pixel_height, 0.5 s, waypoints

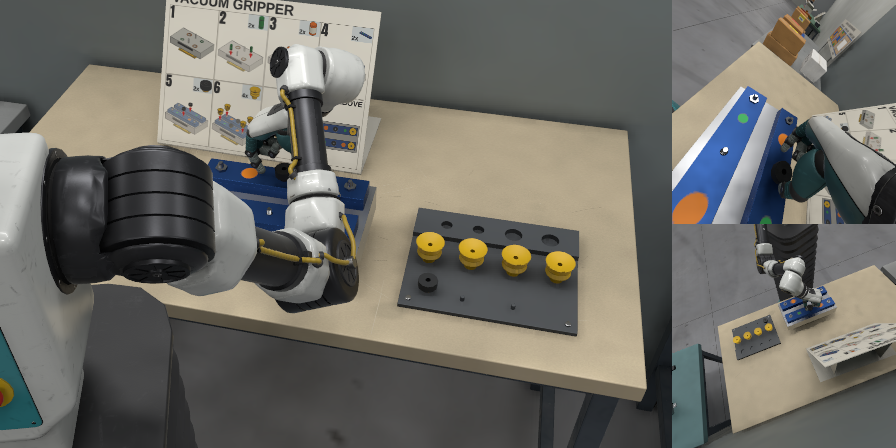R -108 802 1001, 1 100 1, -93 0 36, 28, tips -3 15 123, 15 71 125, 6 44 74, -10 40 66, -21 39 60. Base. Camera 938, 0 68 73, 100 1 0

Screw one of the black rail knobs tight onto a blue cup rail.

R292170137499501501492t518508502i500501500m500500500r500501499l500500500 B499501500
